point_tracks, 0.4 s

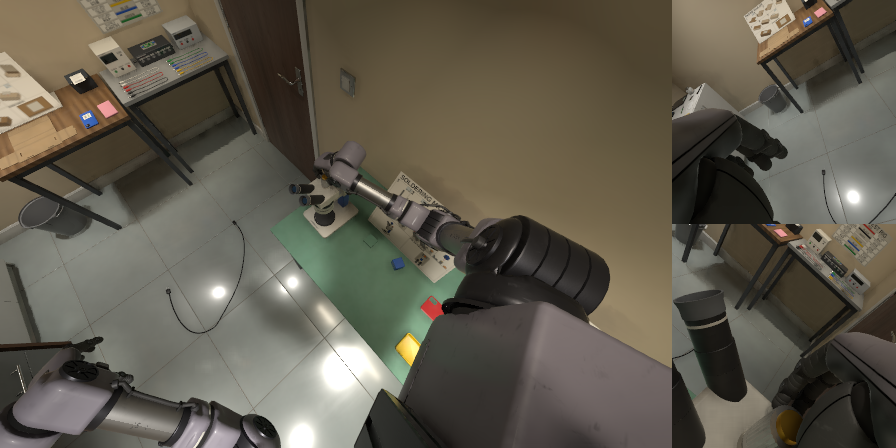R -40 -172 885, 2 40 92, -74 -61 28, 39, tips 15 20 124, 23 73 126, 5 74 125, -13 74 121, -34 74 109. L -482 292 494, 0 41 91, 84 49 -22, 96, tips 15 12 123, 26 -105 124, 5 -106 125, -16 -106 122, -40 -102 103. Base. Head -57 66. Camera 1057, 0 -41 -91
0: (322.2, 157.1, 0.775)
1: (330.1, 182.2, 0.876)
2: (318.8, 173.7, 0.893)
3: (0.015, 0.020, 0.124)
4: (0.023, 0.073, 0.126)
5: (0.005, 0.074, 0.125)
6: (-0.013, 0.074, 0.121)
7: (-0.034, 0.074, 0.109)
10: (43.4, 369.9, 0.384)
11: (125.6, 378.0, 0.481)
12: (91.3, 344.0, 0.507)
13: (0.015, 0.012, 0.123)
14: (0.026, -0.105, 0.124)
15: (0.005, -0.106, 0.125)
16: (-0.016, -0.106, 0.122)
17: (-0.040, -0.102, 0.103)
base: (0.000, 0.000, 0.000)
head: (-1.003, 1.145)

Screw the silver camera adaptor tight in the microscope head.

0: (322.3, 156.2, 0.774)
1: (332.0, 176.7, 0.884)
2: (316.6, 178.0, 0.883)
4: (0.022, 0.073, 0.126)
6: (-0.013, 0.073, 0.121)
10: (43.3, 369.8, 0.385)
11: (125.4, 377.9, 0.481)
12: (91.2, 344.0, 0.507)
